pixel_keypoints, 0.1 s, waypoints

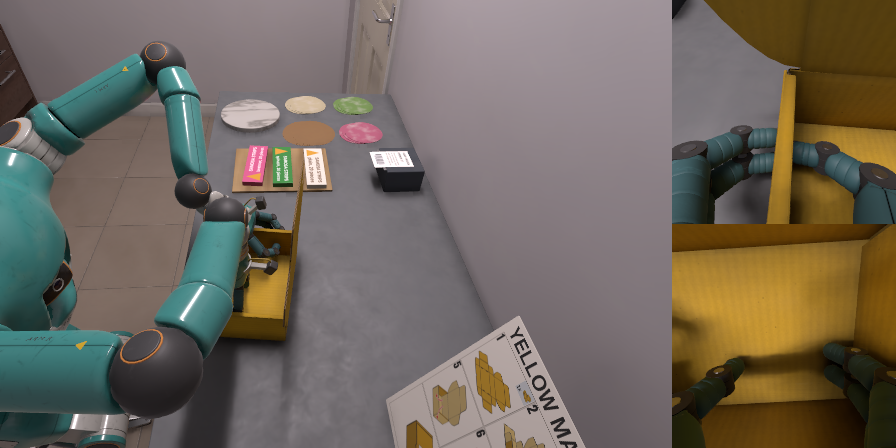R -200 159 848, -6 72 69, -3 69 -72, 74, tips 0 -46 146, 12 44 147, -12 46 147. L -131 50 951, 69 50 53, 2 72 -70, 6, tips 0 12 129, 12 -11 130, -12 -11 130. Base. Camera 1537, 8 -72 -69

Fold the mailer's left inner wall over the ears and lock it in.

R398563509409591506401643513t500499500i500500501m500497502 L404501516444541516445532510m500500500 B500500500
